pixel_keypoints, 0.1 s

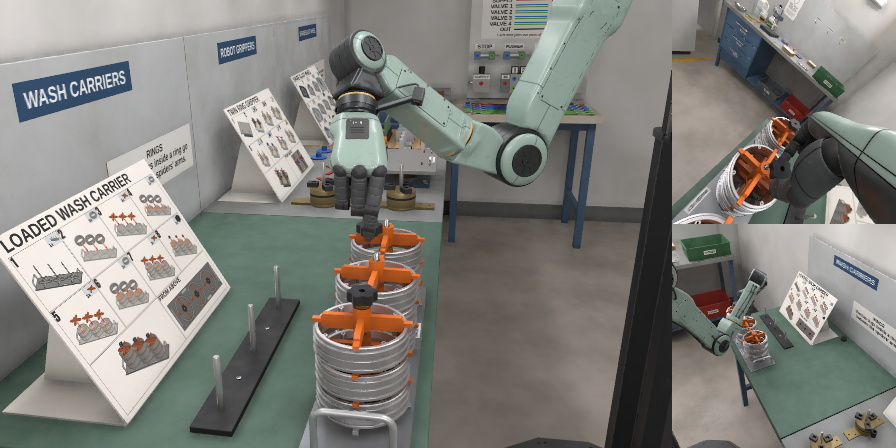R 49 -1 921, 1 93 35, -6 35 -93, 16, tips 20 32 148, 20 81 150, 8 54 76, -13 51 68. Base. Camera 543, -2 -94 -35

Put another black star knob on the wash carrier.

R539388487538501480538509494t501510498i502490498m500500500r500500500 B500500500
